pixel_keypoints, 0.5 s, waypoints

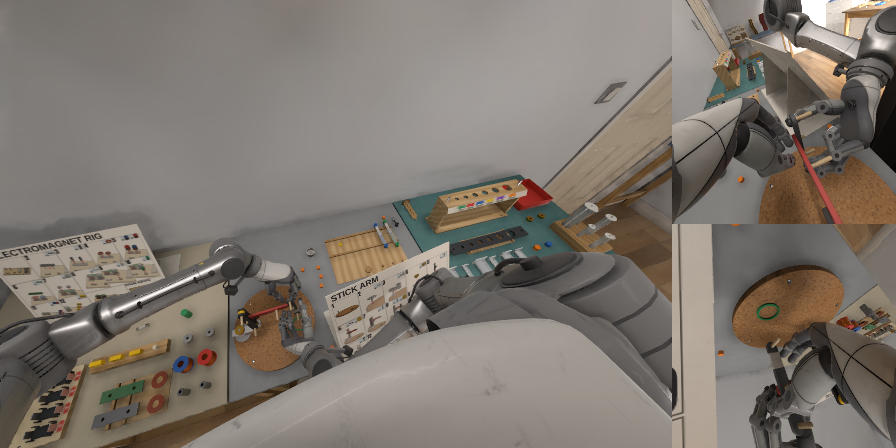R -130 265 696, -30 -75 59, -62 62 48, 69, tips 12 8 134, 26 93 135, 6 93 135, -11 43 71. L -153 229 694, 9 82 57, -96 22 -16, 10, tips 16 -37 134, 25 -64 135, 7 -64 135, -11 -65 131. Base. Head -24 52. Camera 851, 0 -61 -79

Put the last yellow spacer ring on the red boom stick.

R469725443468647451454662447t500501500i500500500m500500500r500500499 L441566504443608503456604505t500500500i500500500m500500500r500500500
